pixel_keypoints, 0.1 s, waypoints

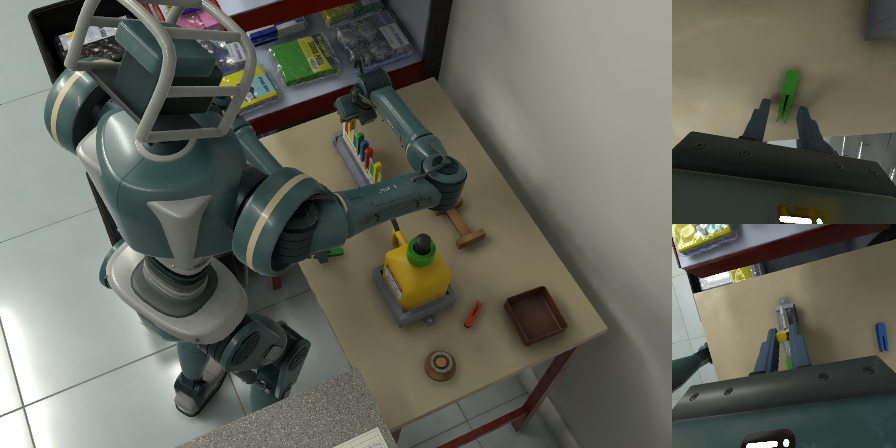R 39 -251 1832, -19 16 97, 91 -35 23, 15. L -33 59 1802, 20 48 85, 16 84 -51, 36. Base. Camera 1596, 1 -52 -86

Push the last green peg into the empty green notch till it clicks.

R529321510512346510520343508 L474502504486555504484523504 B500500500
